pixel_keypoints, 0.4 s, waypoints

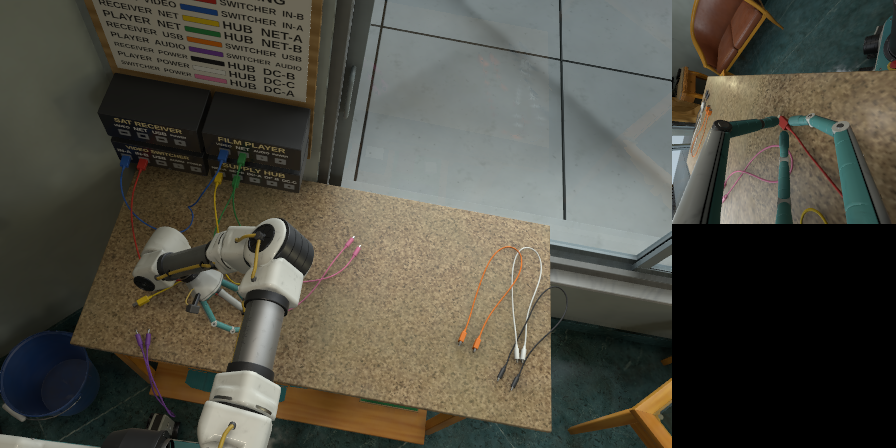R -206 245 1380, 58 66 48, -64 0 77, 18, tips 0 -15 199, 13 7 200, -13 8 200. Base. Camera 1419, 8 -44 -89

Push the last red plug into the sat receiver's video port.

R395609523430653524423650520t500500500i500500500m499500500 B500501500
